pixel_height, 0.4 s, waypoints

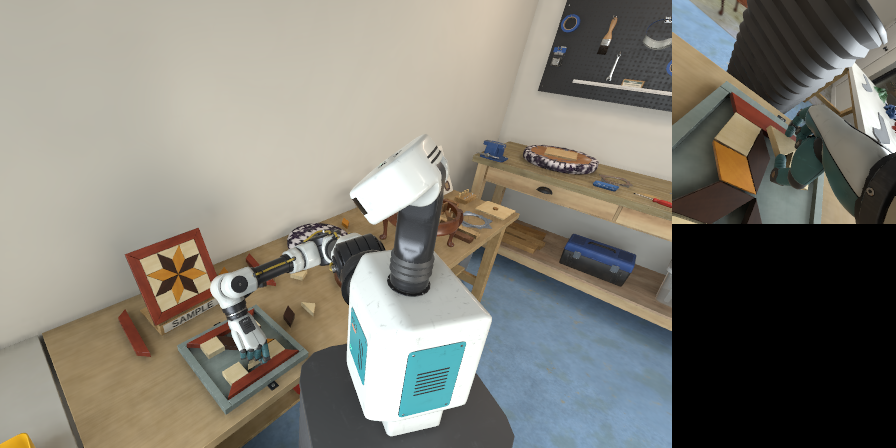R -171 834 705, -1 100 0, 71 0 -70, 19, tips 17 23 107, 17 69 108, 7 45 63, -10 42 56, -22 42 51. Base. Camera 884, 3 48 88, 100 -7 0

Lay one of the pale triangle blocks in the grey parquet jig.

R255356050500499500485t500506498i501492497m500500500r499500501l501499501 B500500500
